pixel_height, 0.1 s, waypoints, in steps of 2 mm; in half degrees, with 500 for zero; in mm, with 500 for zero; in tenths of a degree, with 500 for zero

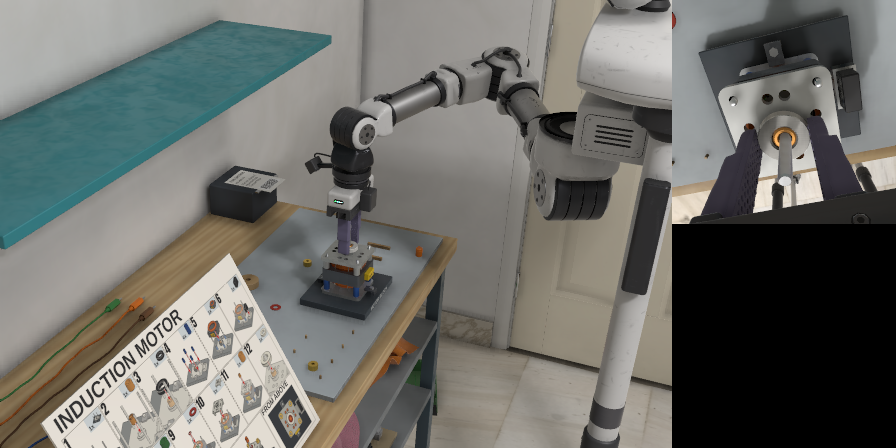R 41 789 1463, -1 100 0, 39 1 92, 35. Base. Camera 1733, 1 46 89, 100 -2 0

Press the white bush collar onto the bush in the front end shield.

R347246466500499500489 B500500500
